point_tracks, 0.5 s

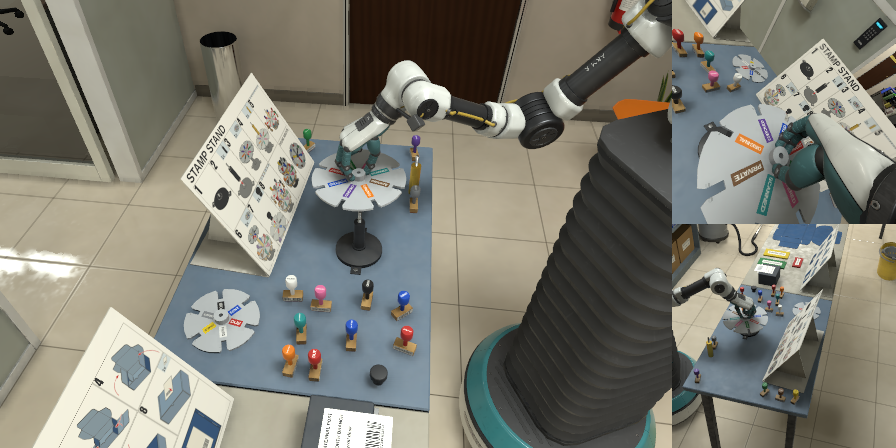R 51 -117 1129, 1 71 71, -97 19 -17, 20, tips 14 29 124, 25 65 125, 7 63 125, -10 43 56, -22 41 51. Base. Camera 888, -1 -71 -71
0: (358.9, 125.5, 1.044)
1: (366.2, 169.1, 1.132)
2: (349.1, 172.1, 1.125)
3: (0.014, 0.029, 0.124)
4: (0.025, 0.065, 0.125)
5: (0.007, 0.063, 0.125)
6: (-0.010, 0.043, 0.056)
7: (-0.022, 0.041, 0.051)
base: (0.000, 0.000, 0.000)

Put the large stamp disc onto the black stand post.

0: (360.7, 152.2, 0.992)
1: (364.8, 196.3, 1.079)
2: (353.7, 198.5, 1.074)
3: (0.018, 0.053, 0.116)
4: (0.022, 0.051, 0.120)
5: (0.006, 0.051, 0.119)
7: (-0.021, 0.041, 0.052)
